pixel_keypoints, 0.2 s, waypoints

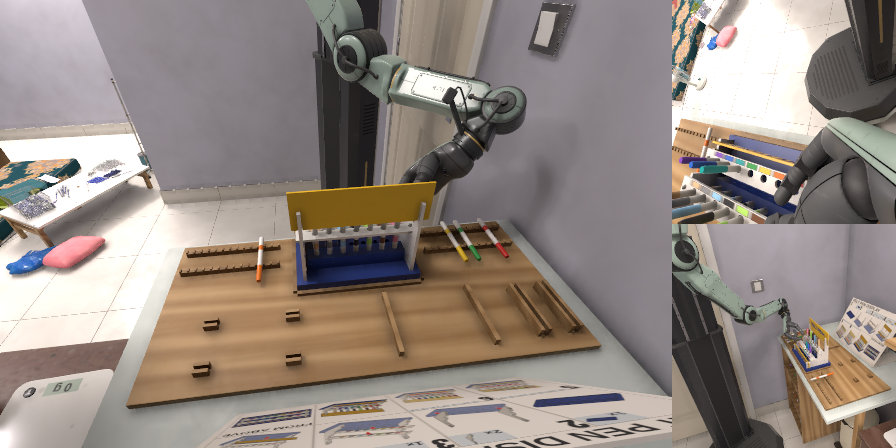R 123 -35 622, -60 72 -34, -31 18 93, 3, tips 20 41 149, 22 72 150, 8 53 89, -13 48 79. Base. Camera 489, -1 -79 -62

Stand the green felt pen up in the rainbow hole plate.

R615407458583476508581480500t500500500m500500500r500500500 B500500500
